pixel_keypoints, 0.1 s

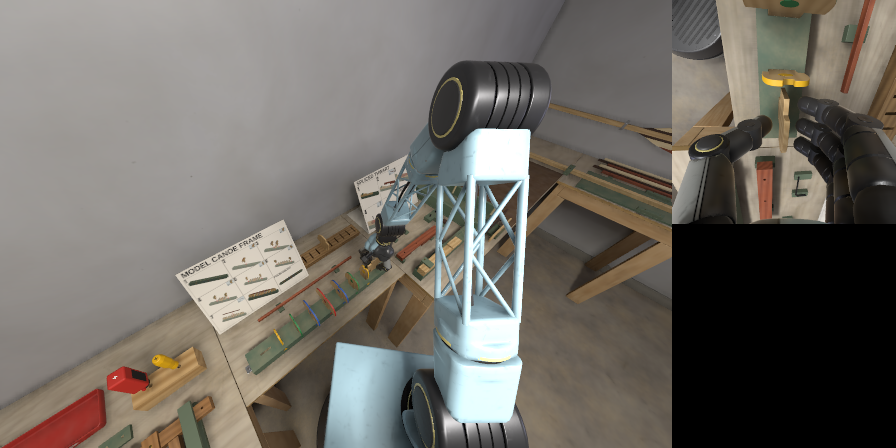R 170 165 982, -4 59 81, -62 -65 44, 30, tips 0 -27 176, 30 25 178, 0 26 178, -30 25 178. Base. Camera 951, 0 -67 -74

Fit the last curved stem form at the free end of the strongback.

R544528481542558480533542485t500500500i500499500m500501500r500501500 B500500500
